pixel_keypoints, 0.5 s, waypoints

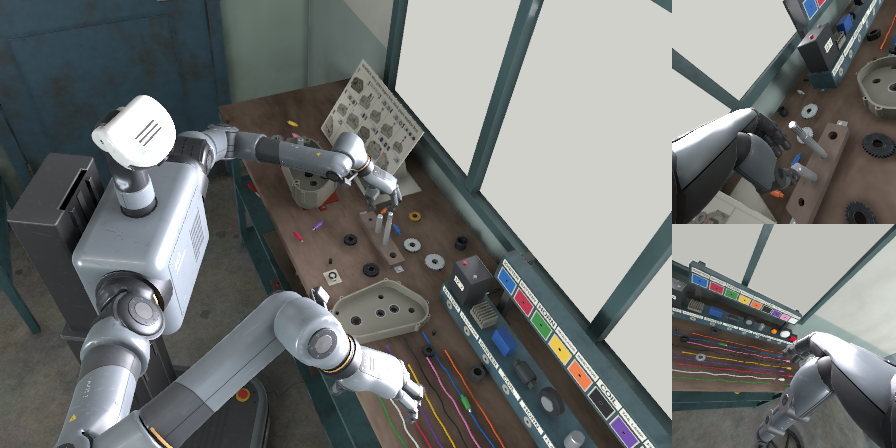R 61 270 907, -5 66 75, 99 10 -2, 96, tips 17 -13 122, 29 106 123, 6 107 125, -18 107 121. L 130 -49 1623, -1 66 75, -99 -9 7, 28, tips 16 -24 124, 26 -69 125, 6 -69 125, -13 -41 66. Base. Camera 1303, 5 -66 -75

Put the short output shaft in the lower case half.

L545444522535487521551488521t500500500i500500500m500500500r500500500 B500500500
